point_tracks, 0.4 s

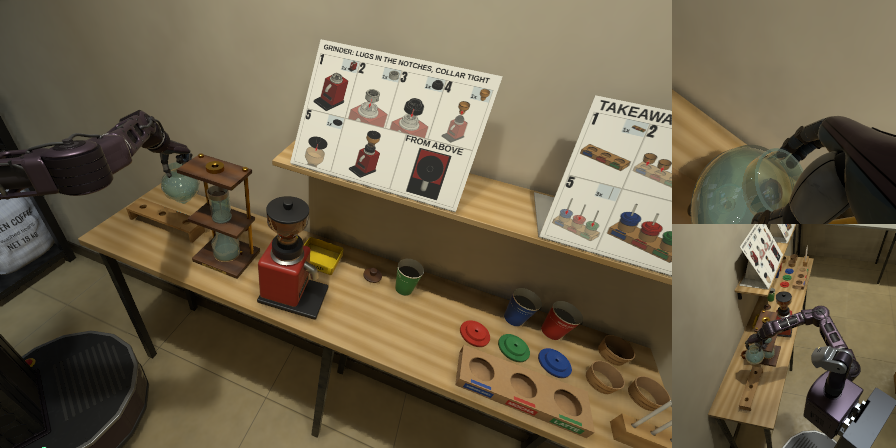R -477 -165 1056, -10 76 64, 44 -54 72, 51, tips 13 7 104, 20 71 105, 6 71 105, -8 34 49, -18 33 44. Base. Camera 867, 10 -76 -64
0: (168.3, 131.0, 0.979)
1: (167.4, 173.3, 1.031)
2: (185.4, 163.1, 1.081)
3: (0.013, 0.007, 0.104)
4: (0.020, 0.071, 0.105)
5: (0.006, 0.071, 0.105)
6: (-0.008, 0.034, 0.049)
7: (-0.018, 0.033, 0.044)
base: (0.000, 0.000, 0.000)

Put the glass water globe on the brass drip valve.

0: (162.6, 95.1, 0.908)
1: (164.3, 141.6, 0.964)
2: (179.1, 133.8, 1.006)
3: (0.014, 0.030, 0.101)
4: (0.019, 0.060, 0.104)
5: (0.005, 0.059, 0.103)
6: (-0.008, 0.035, 0.047)
7: (-0.018, 0.034, 0.043)
